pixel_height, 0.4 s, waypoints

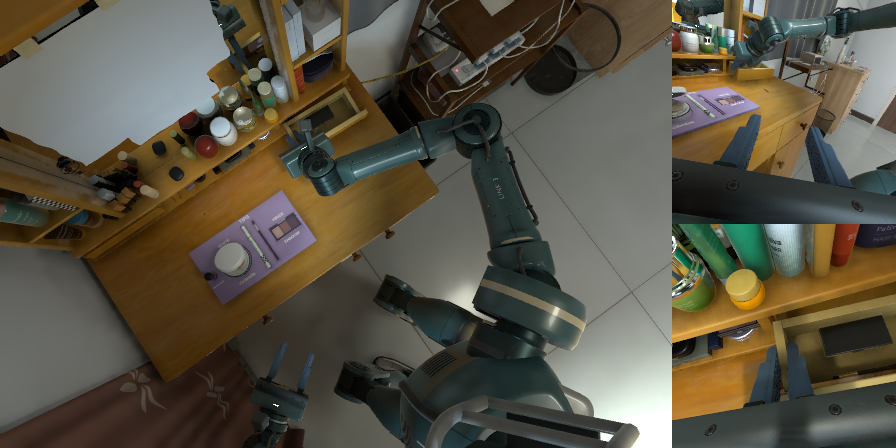R -95 1050 314, -39 70 60, 85 1 53, 9. L -78 986 -172, 35 10 93, 94 0 -35, 50. Base. Camera 1097, 1 99 10, 100 -1 0

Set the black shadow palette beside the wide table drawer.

R295141051481500488491 L296352110
